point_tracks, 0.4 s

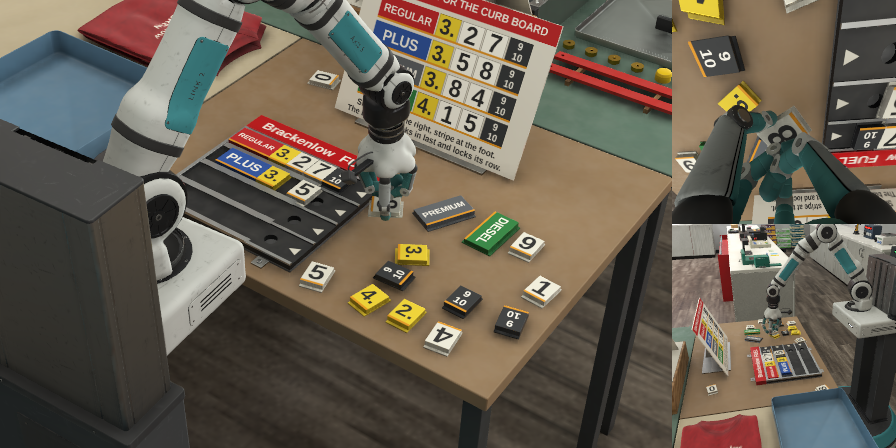R 88 -38 1954, 3 75 66, 9 -66 74, 41, tips 0 -27 148, -20 7 93, 16 25 148, -16 25 148, 13 4 121. Base. Camera 1280, 0 -78 -63
0: (385.3, 146.7, 1.874)
1: (384.3, 212.8, 1.931)
2: (386.2, 189.9, 1.976)
3: (0.000, -0.027, 0.148)
4: (-0.020, 0.007, 0.093)
5: (0.016, 0.025, 0.148)
6: (-0.016, 0.025, 0.148)
7: (0.013, 0.004, 0.121)
base: (0.000, 0.000, 0.000)

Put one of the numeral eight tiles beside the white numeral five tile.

0: (354.8, 140.4, 1.901)
1: (363.1, 201.5, 1.966)
2: (349.8, 186.8, 1.997)
3: (0.000, -0.003, 0.134)
4: (-0.020, 0.006, 0.093)
5: (0.009, 0.007, 0.140)
6: (-0.011, 0.007, 0.140)
7: (0.014, 0.005, 0.119)
